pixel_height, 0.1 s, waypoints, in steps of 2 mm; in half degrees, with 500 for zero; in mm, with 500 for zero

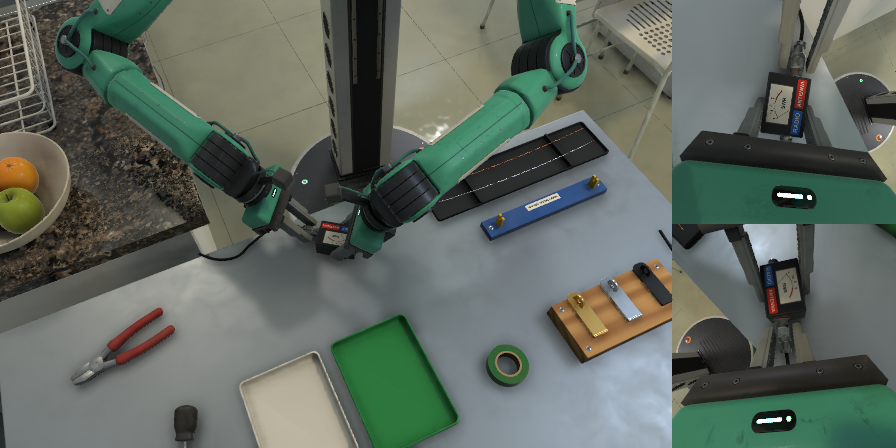R -90 834 511, 60 79 -15, -23 0 -97, 24. L -26 840 489, -49 86 12, 23 0 97, 49. Camera 1740, -4 85 53, 100 4 0

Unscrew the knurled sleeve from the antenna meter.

R305229453547499489500 L342239450499499500490
